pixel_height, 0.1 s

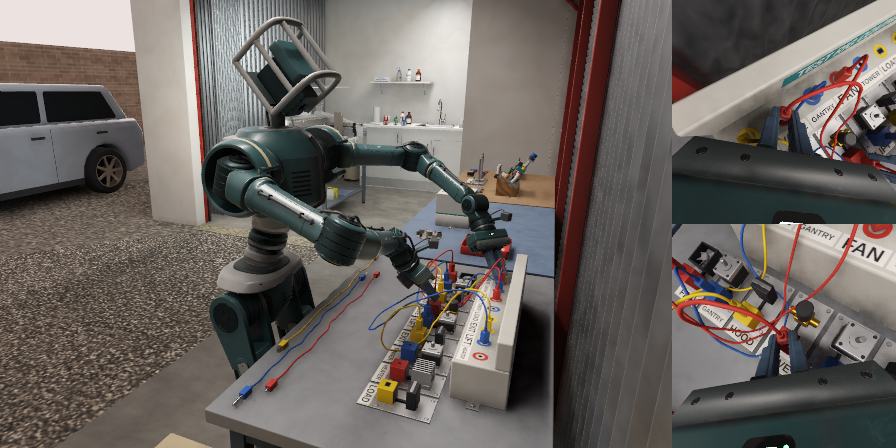R 263 542 1193, 58 78 23, 36 0 -93, 14. L 451 492 1223, 23 78 -58, -93 0 -37, 14. Base. Camera 603, 0 28 96, 100 -1 0

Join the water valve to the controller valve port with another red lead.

R431298046500500501486 L498277096501500500486
